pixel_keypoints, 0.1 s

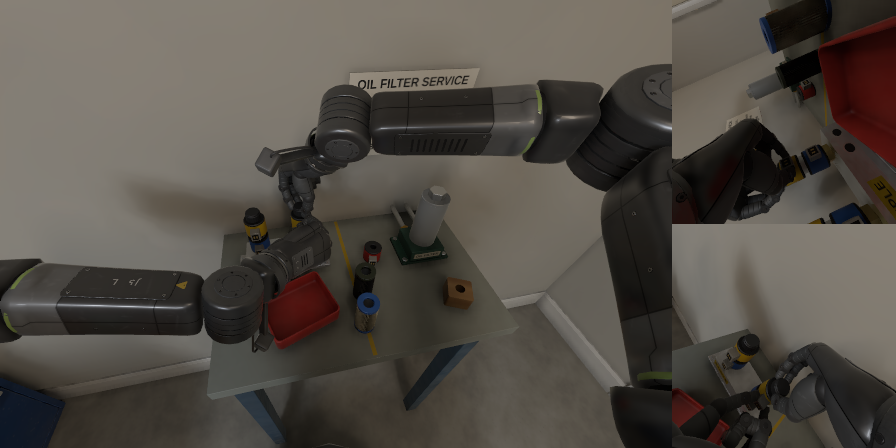R -70 -33 527, -2 72 69, -62 -55 56, 20, tips 15 29 124, 24 63 125, 6 64 124, -10 40 60, -21 39 54. L -62 14 529, -21 -43 88, -98 13 -16, 4, tips 16 -33 124, 16 -60 125, 7 -45 62, -10 -43 56, -22 -42 51. Base. Head -12 38. Camera 1309, 2 -71 -70

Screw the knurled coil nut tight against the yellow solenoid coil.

R458388501464479506463466498t501518494i499493498m500493497r500501498l500501499 L475561500463510501473509499t502486495i502514495m500500500r500500500l500500500 B500500500
